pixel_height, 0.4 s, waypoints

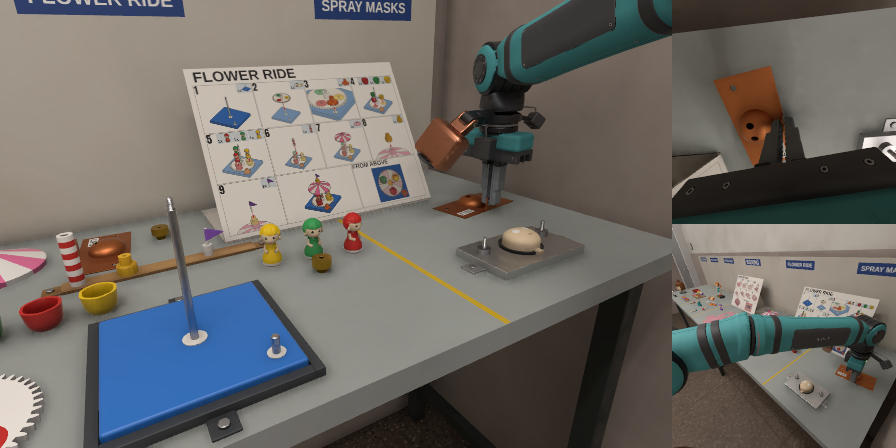R 279 238 735, 0 100 0, 59 0 -81, 6. Camera 263, -1 36 93, 100 3 0

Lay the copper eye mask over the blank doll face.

R491188041500501500494
